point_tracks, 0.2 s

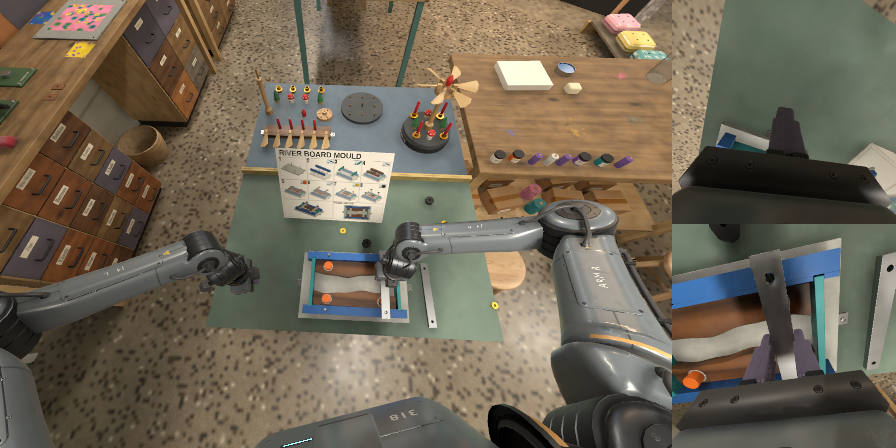R 170 185 780, 0 39 92, 100 4 -2, 28. L -273 188 739, 0 39 92, -21 -90 38, 0. Base. Head -12 67. Camera 1706, 0 -39 -92
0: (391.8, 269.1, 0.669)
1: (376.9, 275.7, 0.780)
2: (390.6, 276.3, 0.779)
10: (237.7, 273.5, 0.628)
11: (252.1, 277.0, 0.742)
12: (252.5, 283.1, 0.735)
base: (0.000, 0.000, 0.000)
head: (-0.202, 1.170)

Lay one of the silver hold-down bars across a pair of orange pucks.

0: (391.4, 269.4, 0.674)
1: (380.6, 276.2, 0.784)
2: (386.3, 276.4, 0.784)
10: (237.7, 273.4, 0.628)
11: (252.2, 277.0, 0.742)
12: (252.6, 283.0, 0.735)
